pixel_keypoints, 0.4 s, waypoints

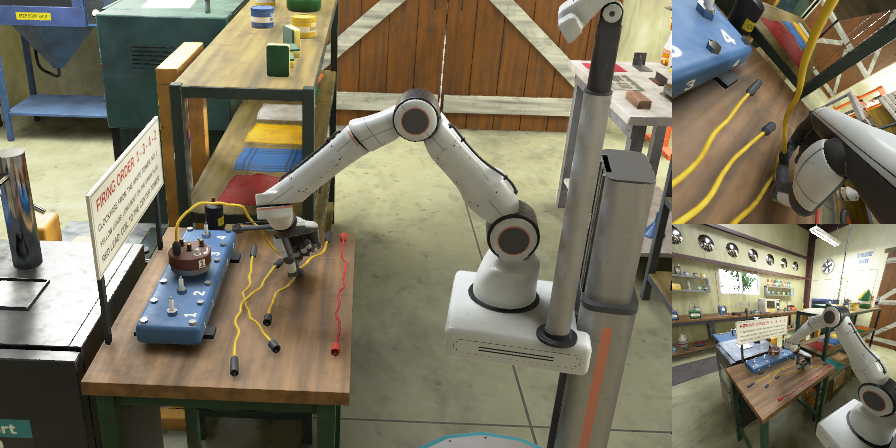R -106 129 2051, 20 89 41, 9 -43 90, 3, tips 25 47 154, 26 82 156, 9 61 101, -14 57 90, -30 56 81. Base. Camera 1007, 2 -90 -43

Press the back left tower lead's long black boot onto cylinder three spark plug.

R448502497458563498458559495t502518492i503483491m500500493r500501493l500502495
